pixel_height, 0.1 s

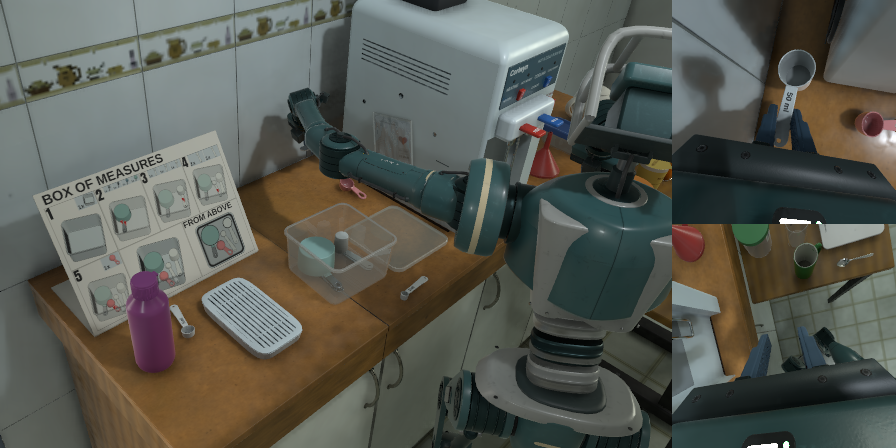R 624 714 1168, 29 91 31, 70 2 -71, 39. L -15 868 1542, 12 87 48, 69 28 -67, 19. Base. Camera 956, 4 59 80, 100 -6 0

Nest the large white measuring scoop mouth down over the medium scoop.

R595184242500500500500 L306140122500500500491 B500500500
